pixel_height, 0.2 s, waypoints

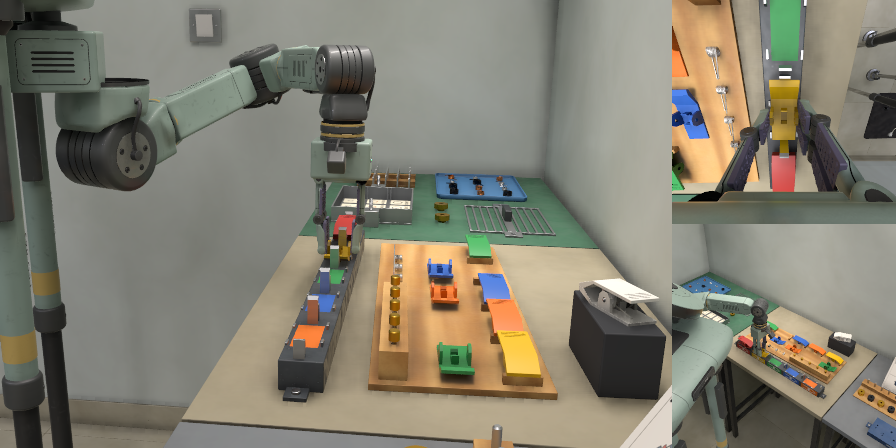R 10 290 1046, -1 100 -1, -99 -1 11, 34. Base. Camera 350, 0 25 97, 100 -1 0

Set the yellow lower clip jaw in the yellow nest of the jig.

R339241057500500500466 B500500500
